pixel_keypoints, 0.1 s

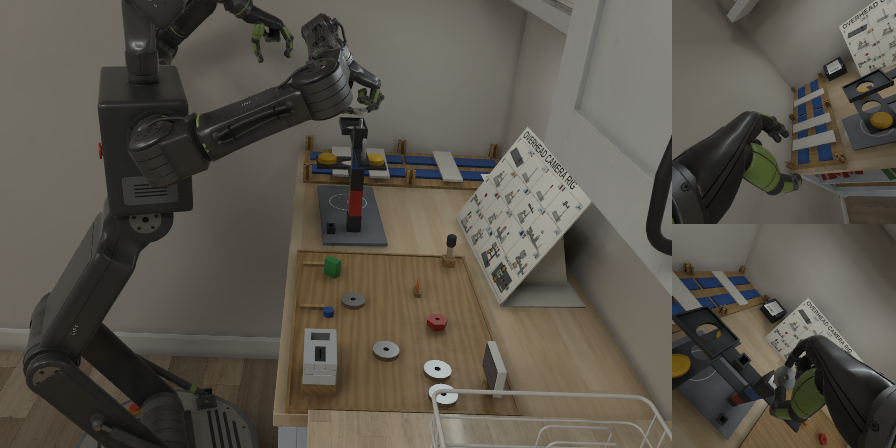R 57 -254 1527, -2 89 46, 94 -14 30, 19, tips 17 23 107, 17 69 108, 6 45 63, -10 43 56, -22 42 51. L -169 -459 1777, 10 85 52, -93 27 -26, 60, tips 15 -10 124, 24 -84 126, 6 -85 126, -10 -40 66, -21 -39 59. Base. Camera 1667, 5 -89 -46

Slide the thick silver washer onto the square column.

R525261501519338502528336499t500505498i501492497m500500500r500500500l500500500 L430180500424251501450242500t500500500i500500500m500499500r500500500l500500499 B500500500
